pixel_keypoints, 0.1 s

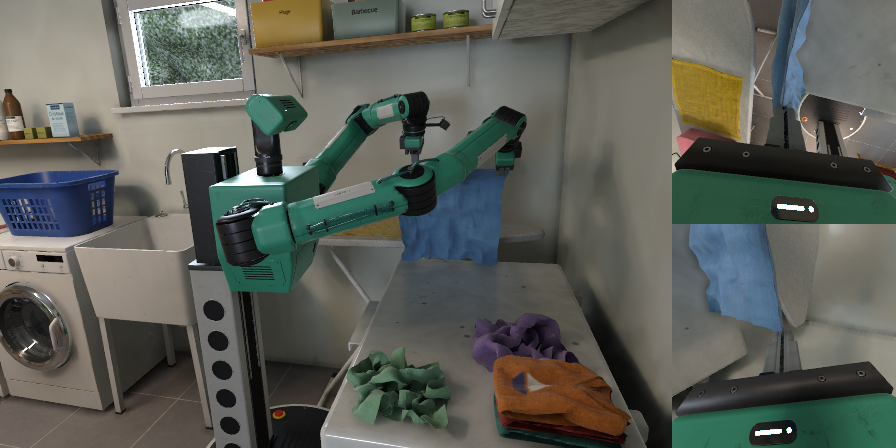R 499 -161 1385, 21 51 83, 13 -86 49, 2. L 252 -167 1453, 10 89 44, -26 45 -85, 2. Base. Camera 551, -6 -96 -26

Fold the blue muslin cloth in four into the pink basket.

R667395492663436494663431491 L575380490576437491577431496 B500500500
